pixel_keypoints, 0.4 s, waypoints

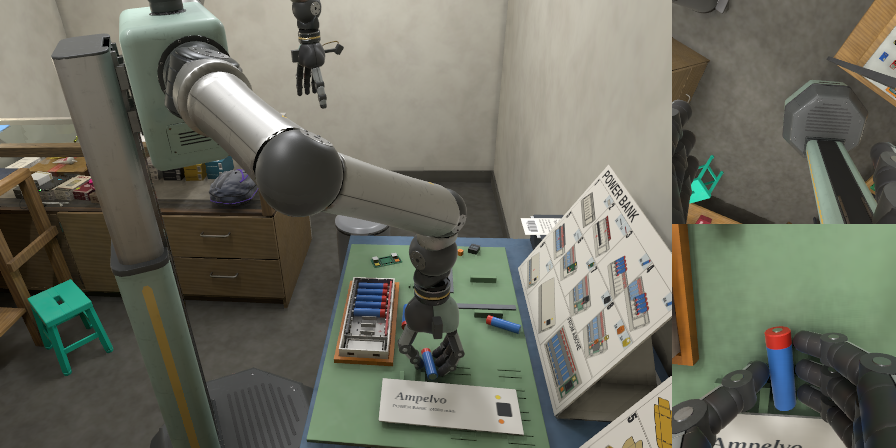R 172 248 965, 7 87 49, 100 -8 0, 19, tips 0 -20 146, 23 16 147, 0 16 147, -23 17 147. L -60 -362 1498, 7 86 50, 34 45 -83, 126, tips 0 76 145, 23 -74 147, 0 -74 147, -23 -74 147. Base. Camera 735, -7 -86 -50

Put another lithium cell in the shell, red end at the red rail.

R595619497588697497599697497t500511496i500494498m500494498r500494498 L474243500486318500470298500 B500500500
